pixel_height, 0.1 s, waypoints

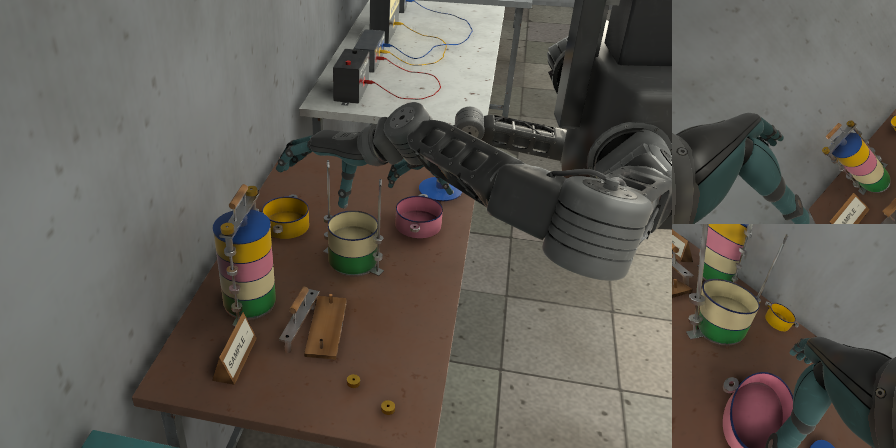R 209 1006 1564, -2 100 0, -97 -2 23, 96, tips 15 -30 112, 21 123 112, 4 125 113, -13 125 110. L -41 651 1042, -41 91 11, 79 41 -46, 96, tips 15 12 123, 21 -106 124, 4 -106 125, -13 -107 122. Base. Camera 1125, -1 58 81, 100 1 0

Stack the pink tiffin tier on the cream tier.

R419194102500501499500t499499500m500500500 L315180475500500500500t500500500 B500500500
